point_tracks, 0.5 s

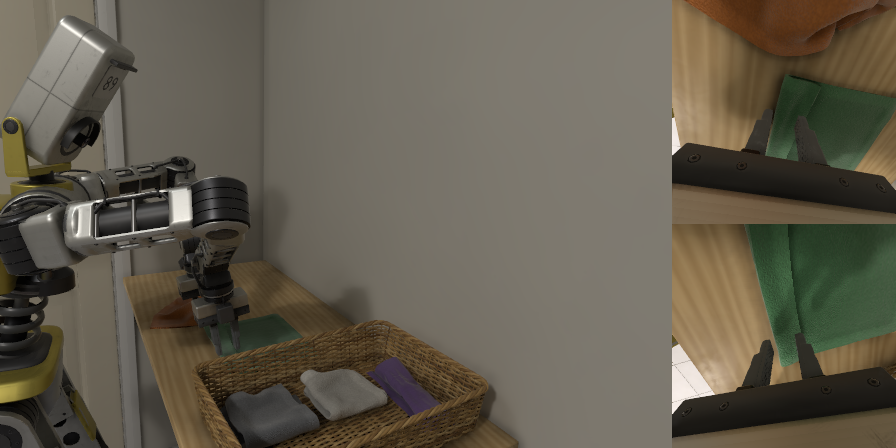R -242 272 998, 8 96 28, 87 -21 45, 30. L -324 238 1139, 9 96 27, 87 -21 45, 30. Base. Camera 532, 4 -98 -21
0: (218.2, 295.8, 0.965)
1: (215.6, 348.5, 0.987)
2: (237.3, 341.2, 1.010)
10: (199.5, 272.8, 1.106)
11: (217.4, 313.6, 1.150)
12: (197.7, 319.6, 1.127)
base: (0.000, 0.000, 0.000)

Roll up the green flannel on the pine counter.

0: (218.3, 305.1, 0.970)
1: (214.4, 357.8, 0.990)
2: (236.3, 351.0, 1.012)
10: (202.5, 281.6, 1.113)
11: (218.2, 322.7, 1.155)
12: (199.7, 327.9, 1.133)
